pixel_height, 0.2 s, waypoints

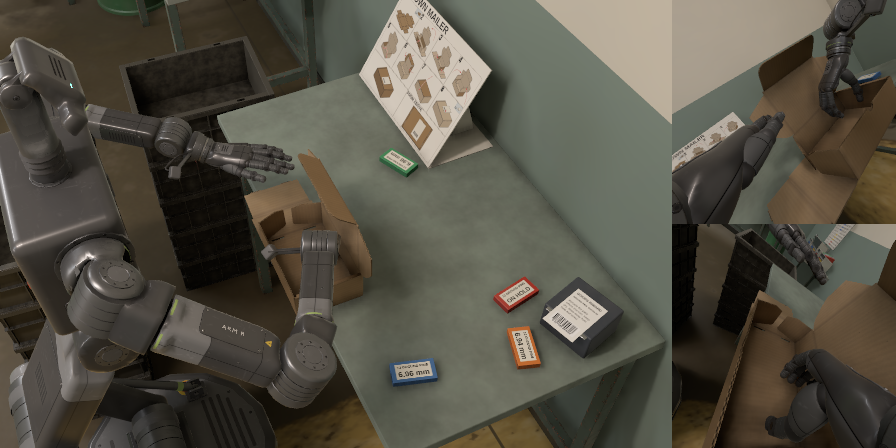R -81 1359 1045, 2 100 -1, -4 1 100, 57, tips 15 10 125, 21 82 125, 4 83 125, -12 83 122, -27 86 109. L -223 1308 1249, 47 88 -11, -87 48 9, 28, tips 56 -104 74, 27 -144 96, 4 -150 106, -17 -144 98, -40 -123 85. Base. Camera 1415, -2 76 65, 100 3 0

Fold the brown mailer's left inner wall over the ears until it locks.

R319275027500491500501t500500500i500500500m500500500r500499500l500499500 L256185106500499500499m500497496r500500500l500500500 B500500500
